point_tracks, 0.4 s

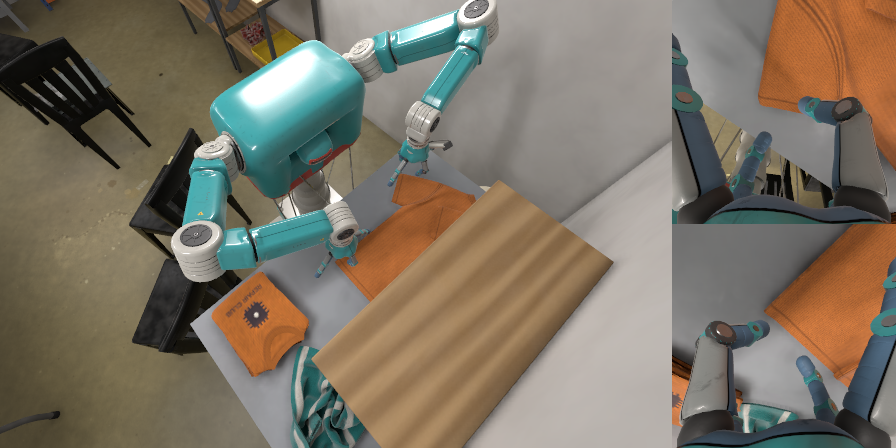R 20 86 905, 6 43 90, 66 66 -36, 41, tips 0 -27 123, 96 0 108, 0 27 123, -93 0 111. L 237 -177 1010, 7 43 90, 67 65 -36, 40, tips 0 27 123, 96 0 108, 0 -27 123, -96 0 109. Base. Camera 949, -7 -42 -90
0: (340.1, 236.8, 0.797)
1: (334.9, 246.1, 0.916)
2: (349.2, 261.0, 0.894)
3: (0.000, -0.027, 0.123)
4: (0.096, 0.000, 0.108)
5: (0.000, 0.027, 0.123)
6: (-0.093, 0.000, 0.111)
10: (416.1, 141.7, 0.902)
11: (417.4, 172.4, 0.999)
12: (403.0, 161.2, 1.021)
13: (0.000, 0.027, 0.123)
14: (0.096, 0.000, 0.108)
15: (0.000, -0.027, 0.123)
16: (-0.096, 0.000, 0.109)
base: (0.000, 0.000, 0.000)

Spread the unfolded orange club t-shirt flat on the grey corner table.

0: (342.2, 244.6, 0.835)
1: (337.0, 252.5, 0.953)
2: (350.7, 266.9, 0.932)
6: (-0.096, 0.000, 0.108)
10: (412.0, 151.3, 0.946)
11: (413.1, 179.8, 1.044)
12: (399.4, 168.8, 1.065)
14: (0.095, 0.000, 0.109)
16: (-0.095, 0.000, 0.109)
